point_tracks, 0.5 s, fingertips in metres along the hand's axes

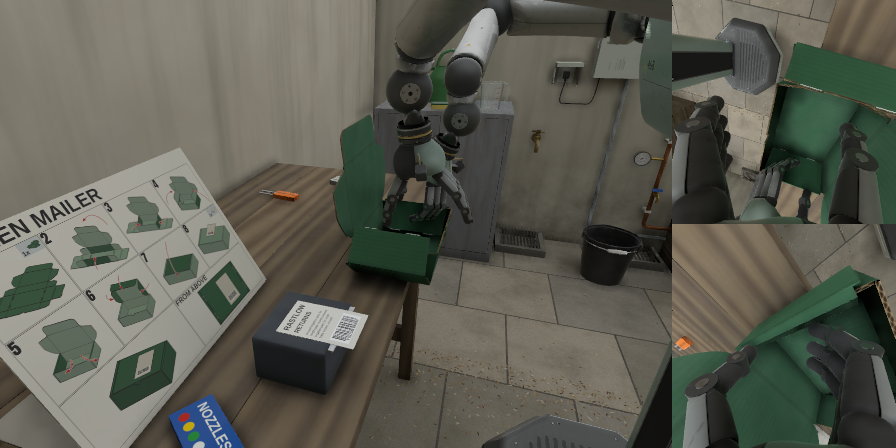R 178 -42 986, -35 76 54, 53 64 -56, 57, tips 0 -41 144, 23 35 146, 0 34 146, -23 34 146. L 171 -18 790, 21 88 42, -96 10 27, 126, tips 0 76 145, 23 -74 147, 0 -74 147, -23 -74 147. Base. Camera 460, -1 -90 -43
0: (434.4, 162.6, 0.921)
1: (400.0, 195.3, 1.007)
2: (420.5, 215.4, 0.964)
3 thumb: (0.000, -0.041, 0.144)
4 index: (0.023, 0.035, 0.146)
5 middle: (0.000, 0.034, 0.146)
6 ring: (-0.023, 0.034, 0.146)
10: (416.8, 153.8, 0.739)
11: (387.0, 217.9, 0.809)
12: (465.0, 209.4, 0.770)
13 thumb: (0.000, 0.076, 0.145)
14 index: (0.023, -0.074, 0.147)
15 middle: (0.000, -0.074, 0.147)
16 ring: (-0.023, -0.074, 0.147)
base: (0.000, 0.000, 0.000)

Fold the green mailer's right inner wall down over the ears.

0: (433.5, 165.3, 0.925)
1: (402.0, 200.4, 1.006)
2: (419.0, 216.3, 0.970)
3 thumb: (0.000, -0.035, 0.144)
4 index: (0.023, 0.034, 0.146)
10: (401.2, 188.9, 0.655)
11: (374.9, 247.9, 0.749)
12: (458.6, 239.3, 0.702)
14 index: (0.023, -0.074, 0.146)
